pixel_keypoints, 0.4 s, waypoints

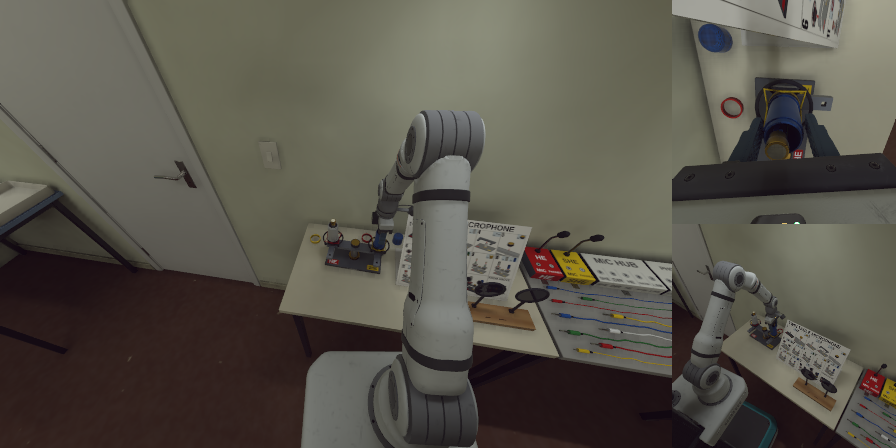R 174 45 890, 0 68 73, -5 73 -68, 49. Base. Camera 849, 0 -69 -72

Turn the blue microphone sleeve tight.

R548483500536510489551521511 B500500500
